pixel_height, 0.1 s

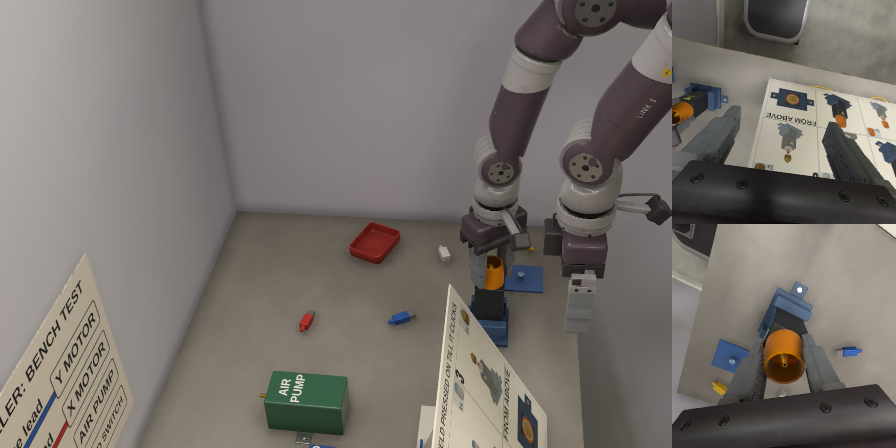R 188 961 1071, 0 100 0, -88 0 -47, 42. L 254 790 828, 0 100 0, -15 0 -99, 94. Base. Camera 1088, -4 62 79, 100 7 0

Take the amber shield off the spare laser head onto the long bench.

R491269132500502500490 L573295298500500500500 B500500500
